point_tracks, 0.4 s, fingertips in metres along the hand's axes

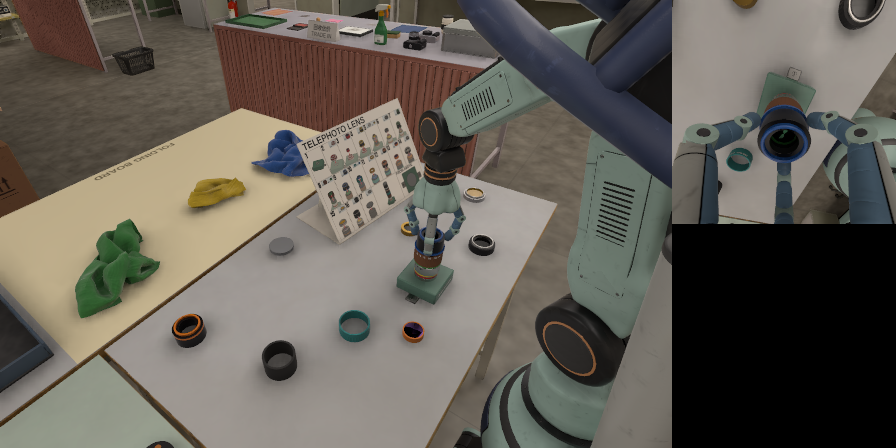R 201 29 862, 3 79 62, 68 44 -59, 60, tips 0 -38 147, 33 19 147, -33 19 146. Base. Camera 701, -4 -79 -62
0: (436.5, 189.5, 0.788)
1: (414.7, 228.5, 0.886)
2: (445.6, 245.7, 0.838)
3 thumb: (0.000, -0.038, 0.147)
4 index: (0.033, 0.019, 0.147)
5 middle: (-0.033, 0.019, 0.146)
base: (0.000, 0.000, 0.000)

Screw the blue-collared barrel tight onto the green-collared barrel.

0: (436.4, 189.5, 0.788)
1: (409.1, 236.2, 0.866)
2: (450.3, 237.5, 0.858)
3 thumb: (0.000, -0.042, 0.147)
4 index: (0.035, 0.021, 0.147)
5 middle: (-0.035, 0.020, 0.146)
